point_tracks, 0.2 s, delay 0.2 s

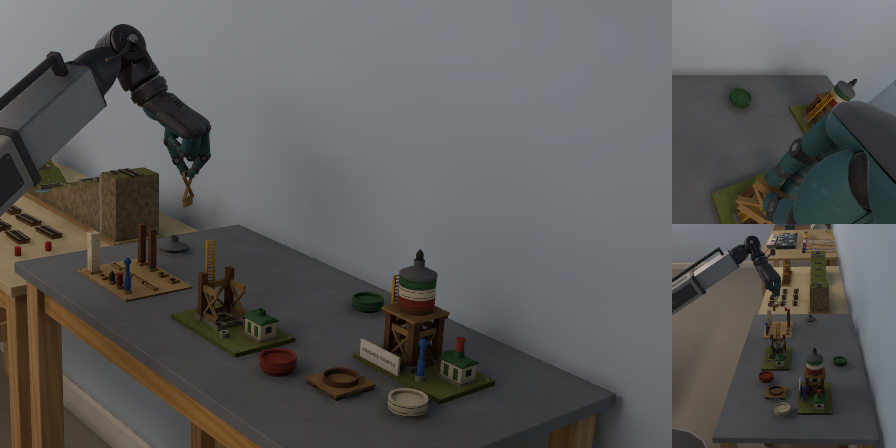R -252 -95 1774, -3 92 39, 97 13 -21, 1, tips 15 39 122, 23 55 121, 6 54 123, -8 28 65, -17 31 57. Base. Camera 678, 5 -96 -28
0: (186.9, 99.9, 1.728)
1: (182.6, 166.8, 1.777)
2: (194.1, 168.2, 1.772)
3: (0.015, 0.039, 0.122)
4: (0.023, 0.055, 0.121)
5: (0.006, 0.054, 0.123)
6: (-0.008, 0.028, 0.065)
7: (-0.017, 0.031, 0.057)
base: (0.000, 0.000, 0.000)

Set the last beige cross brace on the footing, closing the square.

0: (207.1, 118.5, 1.693)
1: (205.2, 186.4, 1.742)
2: (214.7, 188.6, 1.733)
3: (0.015, 0.048, 0.119)
4: (0.023, 0.053, 0.120)
5: (0.005, 0.050, 0.121)
6: (-0.008, 0.029, 0.063)
7: (-0.016, 0.031, 0.057)
